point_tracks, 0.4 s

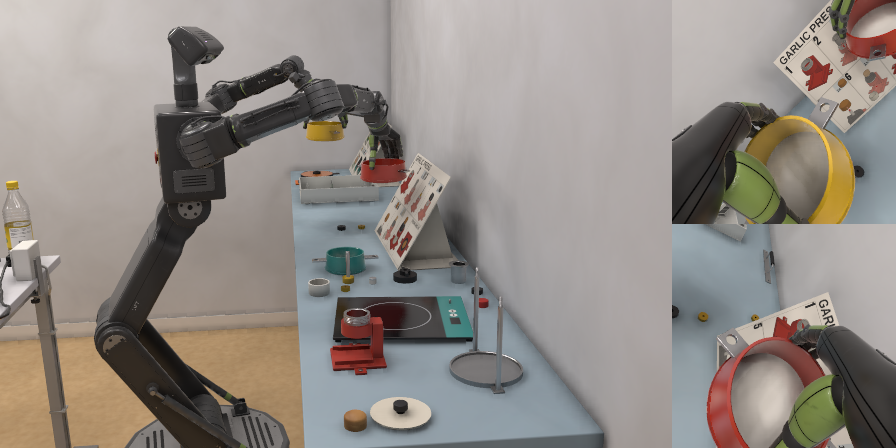R 137 -183 2198, 4 96 26, 43 -26 87, 96, tips 15 -24 117, 21 115 118, 4 117 120, -12 114 117, -28 106 101. L -37 -327 2416, 2 96 27, -100 0 9, 96, tips 16 18 120, 21 -111 121, 5 -112 122, -12 -109 120, -28 -105 101. Base. Camera 664, -3 -97 -26
0: (379.1, 123.3, 2.166)
1: (372.8, 166.4, 2.147)
2: (387.1, 159.4, 2.248)
3: (0.015, -0.024, 0.117)
4: (0.021, 0.115, 0.118)
5: (0.004, 0.117, 0.120)
6: (-0.012, 0.114, 0.117)
7: (-0.028, 0.106, 0.101)
10: (322.8, 88.8, 2.384)
11: (306.6, 125.3, 2.422)
12: (341.1, 124.9, 2.411)
13: (0.016, 0.018, 0.120)
14: (0.021, -0.111, 0.121)
15: (0.005, -0.112, 0.122)
16: (-0.012, -0.109, 0.120)
17: (-0.028, -0.105, 0.101)
base: (0.000, 0.000, 0.000)

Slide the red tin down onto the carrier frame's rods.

0: (398.5, 100.3, 2.153)
1: (385.6, 142.8, 2.148)
2: (412.8, 137.9, 2.219)
3: (0.011, 0.006, 0.124)
4: (0.020, 0.093, 0.125)
5: (0.005, 0.101, 0.124)
6: (-0.011, 0.104, 0.120)
10: (322.7, 88.6, 2.383)
11: (306.5, 125.1, 2.421)
12: (341.0, 124.7, 2.411)
13: (0.012, -0.007, 0.125)
14: (0.019, -0.085, 0.127)
15: (0.006, -0.100, 0.124)
16: (-0.010, -0.101, 0.122)
17: (-0.028, -0.106, 0.101)
